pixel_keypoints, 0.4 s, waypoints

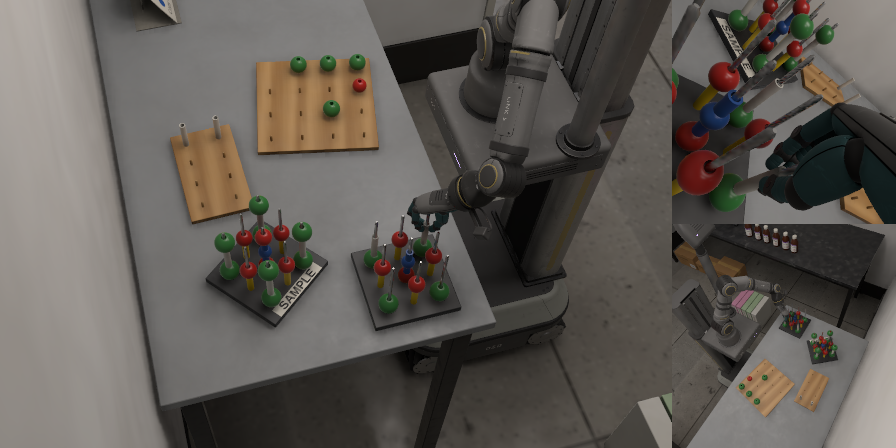R 169 4 1627, -1 50 87, -97 -22 12, 7, tips 13 29 105, 18 48 105, 3 49 105. Base. Camera 1484, 1 -54 -84

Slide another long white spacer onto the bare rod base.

R597413463599471465580466465t500497500i500504500m500503500 B500500500
